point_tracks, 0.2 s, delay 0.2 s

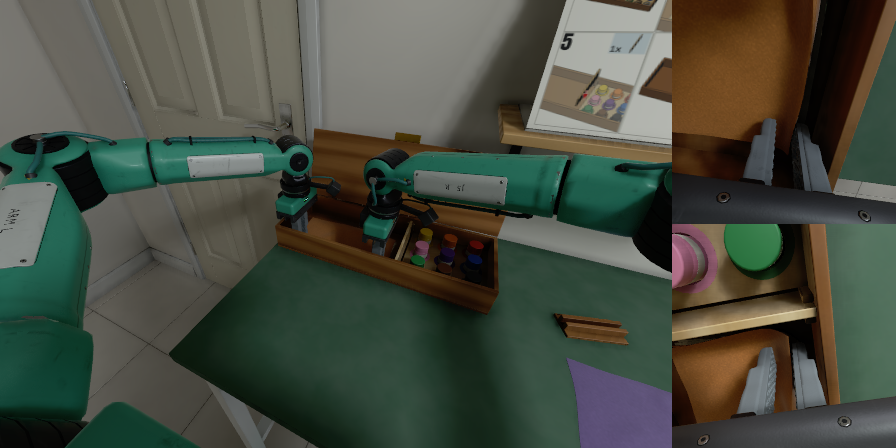R 97 71 620, 0 81 59, -42 54 -73, 15. L -90 24 694, 1 81 58, -43 53 -73, 15. Base. Head 22 36. Camera 462, 0 -81 -59
0: (382.4, 210.6, 0.549)
1: (379.4, 249.4, 0.633)
2: (374.7, 259.0, 0.607)
10: (295.7, 191.1, 0.624)
11: (296.3, 236.1, 0.681)
12: (303.4, 228.5, 0.707)
base: (0.000, 0.000, 0.000)
head: (0.385, 0.627)

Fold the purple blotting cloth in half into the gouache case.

0: (383.3, 204.9, 0.541)
1: (380.1, 245.0, 0.625)
2: (375.3, 254.5, 0.600)
10: (295.0, 186.1, 0.617)
11: (295.6, 232.0, 0.674)
12: (302.8, 224.5, 0.700)
